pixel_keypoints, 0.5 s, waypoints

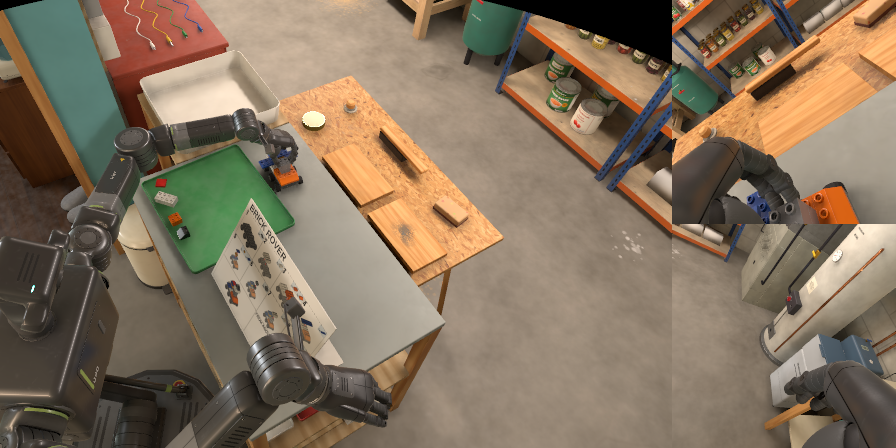R 15 293 841, -6 58 81, 100 1 7, 96, tips 15 -12 123, 21 106 124, 4 106 125, -13 107 122, -28 104 102. L -165 -201 1619, -1 61 79, -83 44 -35, 25, tips 14 -26 124, 24 -65 126, 7 -67 125, -10 -43 55, -22 -42 51. Base. Camera 1298, 6 -58 -81

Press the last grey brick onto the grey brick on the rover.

R515724501 L445364500441411499455400501t500503500i500497500m500497500r500501501l501500500 B500500500
